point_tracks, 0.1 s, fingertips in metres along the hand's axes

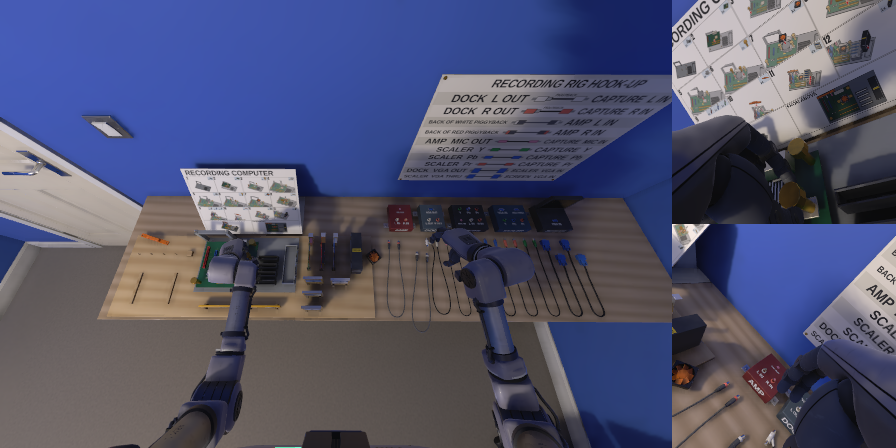R 331 86 707, 0 41 91, -26 -88 40, 62, tips 15 8 124, 24 85 125, 5 85 125, -11 40 66, -27 38 59. L -349 122 869, 0 42 91, 34 85 -40, 9, tips 15 -30 124, 22 -63 126, 5 -44 70, -11 -40 62, -27 -38 56. Base. Head 0 66. Camera 926, 0 -41 -91
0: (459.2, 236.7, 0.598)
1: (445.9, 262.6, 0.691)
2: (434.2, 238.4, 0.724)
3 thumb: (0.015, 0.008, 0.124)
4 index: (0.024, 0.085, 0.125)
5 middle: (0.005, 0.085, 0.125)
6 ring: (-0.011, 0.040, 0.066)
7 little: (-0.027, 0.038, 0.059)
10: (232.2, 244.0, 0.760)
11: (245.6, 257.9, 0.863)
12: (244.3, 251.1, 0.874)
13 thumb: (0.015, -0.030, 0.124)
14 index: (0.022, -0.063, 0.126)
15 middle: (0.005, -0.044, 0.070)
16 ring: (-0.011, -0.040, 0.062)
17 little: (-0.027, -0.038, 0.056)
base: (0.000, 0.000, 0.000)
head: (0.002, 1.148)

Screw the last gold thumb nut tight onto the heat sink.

0: (459.0, 236.8, 0.598)
1: (445.8, 262.7, 0.691)
2: (434.1, 238.6, 0.723)
10: (232.2, 243.9, 0.760)
11: (244.2, 256.7, 0.865)
12: (245.9, 251.8, 0.873)
13 thumb: (0.017, -0.043, 0.120)
14 index: (0.021, -0.049, 0.121)
15 middle: (0.005, -0.044, 0.067)
16 ring: (-0.011, -0.040, 0.060)
17 little: (-0.027, -0.038, 0.054)
